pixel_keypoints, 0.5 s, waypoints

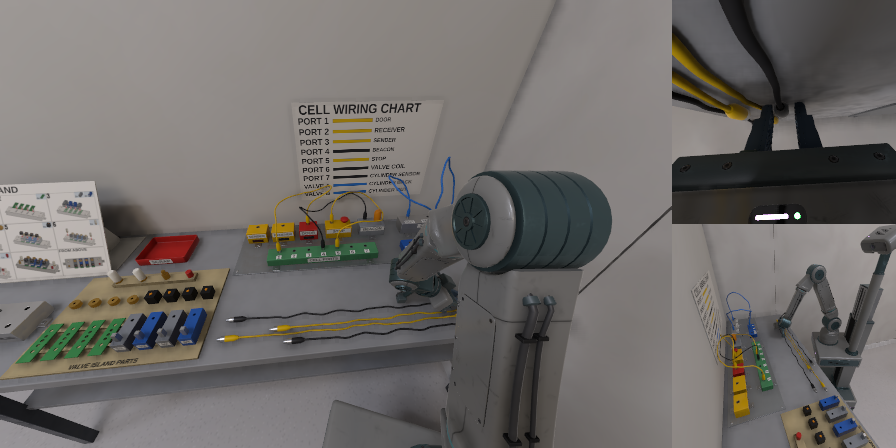R 349 215 647, 81 42 42, -10 -61 79, 23. Base. Head 14 37. Camera 579, 0 -79 -61

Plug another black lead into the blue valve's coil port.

R593589495621612510617604482 B500500500 E500500
